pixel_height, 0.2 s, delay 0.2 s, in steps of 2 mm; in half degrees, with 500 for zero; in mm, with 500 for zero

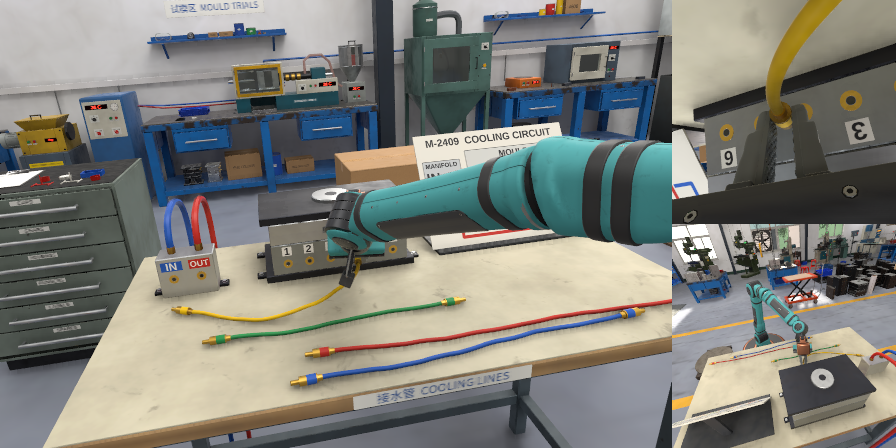R 19 426 899, 4 67 74, -100 0 5, 14. Camera 1344, -2 36 93, 100 7 0

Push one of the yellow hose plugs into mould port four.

R355258452500475500486
